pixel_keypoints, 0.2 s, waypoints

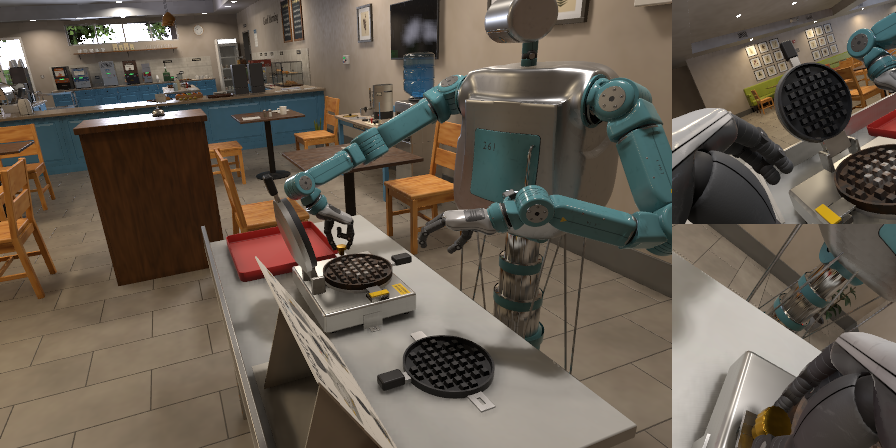R 15 64 1359, 7 93 35, 100 -8 2, 13, tips 16 28 124, 15 66 125, 6 45 63. L 235 46 1057, -38 64 67, 93 29 24, 56, tips 15 -11 125, 21 -82 126, 4 -83 125. Base. Camera 652, -6 -93 -35

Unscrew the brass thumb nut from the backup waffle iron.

R502473499501531499508530499t499504499i501495499m500500500 L630477500616536500585522499t500500500i500500500m500500500
